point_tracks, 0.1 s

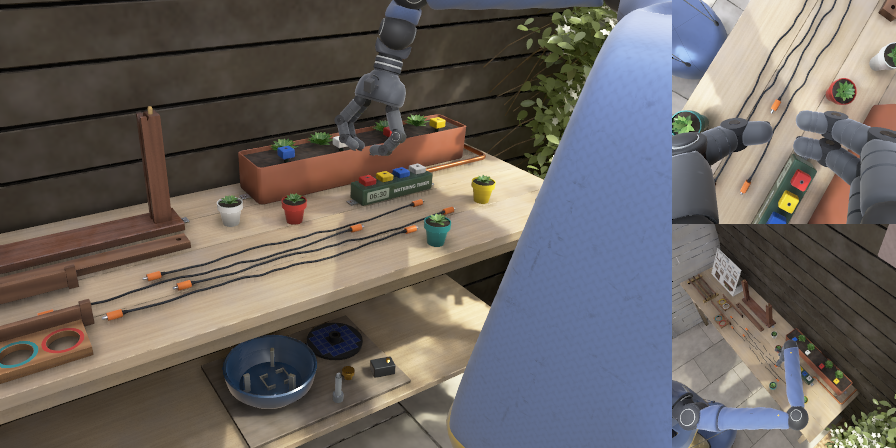R 63 -159 1375, -26 94 22, -85 -33 42, 22, tips 0 -23 158, 15 21 160, -15 21 160. Base. Camera 687, 2 -88 -47
0: (378.1, 97.0, 1.348)
1: (371.7, 153.4, 1.366)
2: (355.2, 148.0, 1.384)
3: (0.000, -0.023, 0.158)
4: (0.015, 0.021, 0.160)
5: (-0.015, 0.021, 0.160)
base: (0.000, 0.000, 0.000)

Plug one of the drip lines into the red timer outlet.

0: (378.4, 95.4, 1.345)
1: (374.2, 152.0, 1.365)
2: (357.9, 147.2, 1.386)
3: (0.000, -0.024, 0.158)
4: (0.015, 0.022, 0.160)
5: (-0.015, 0.022, 0.160)
